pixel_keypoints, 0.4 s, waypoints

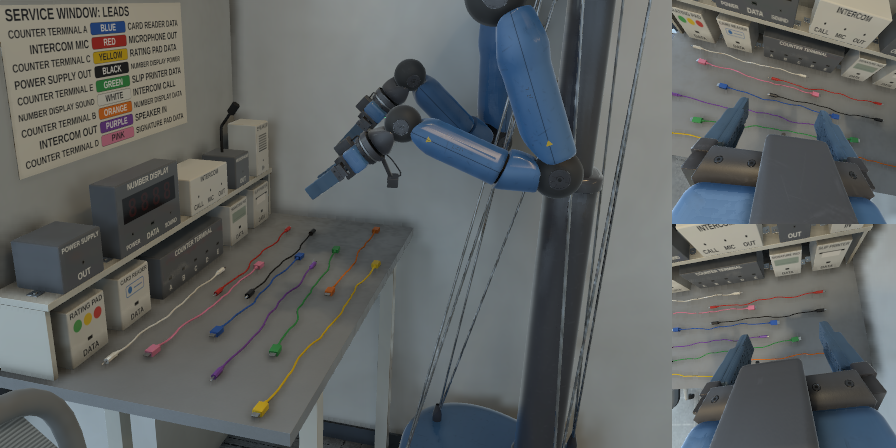R 32 -209 1708, -65 66 38, 23 -31 92, 94. L -35 -84 1453, -77 53 36, 23 -31 92, 94. Base. Camera 655, 1 -95 -32

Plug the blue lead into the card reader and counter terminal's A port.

L526393499489430500476451500 B524536499
